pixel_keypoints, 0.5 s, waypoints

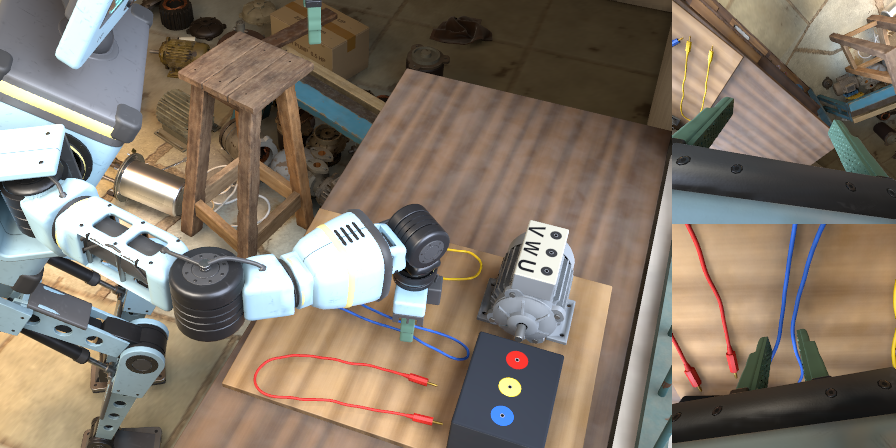R 116 163 1301, 0 70 71, 17 -70 69, 30. L -42 -357 1395, 0 70 72, -10 -71 69, 110. Base. Camera 1096, 0 -70 -72

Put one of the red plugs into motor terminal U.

R588620438576713443585675443 L473116500 B500500500
